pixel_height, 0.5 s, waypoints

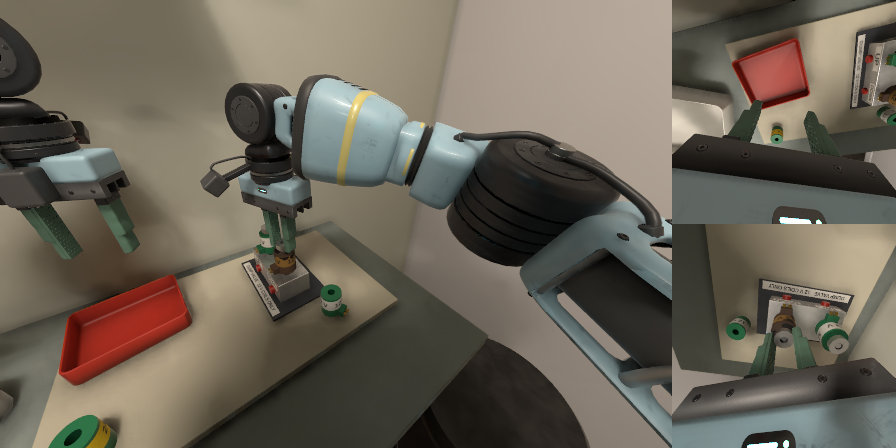R -96 232 333, 0 100 0, -85 0 52, 25. L -320 178 247, 0 100 -1, 98 0 19, 60. Base. Camera 366, 0 51 86, 100 0 0

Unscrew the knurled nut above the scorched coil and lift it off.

R282240134500380500490 L098244188 B500500500
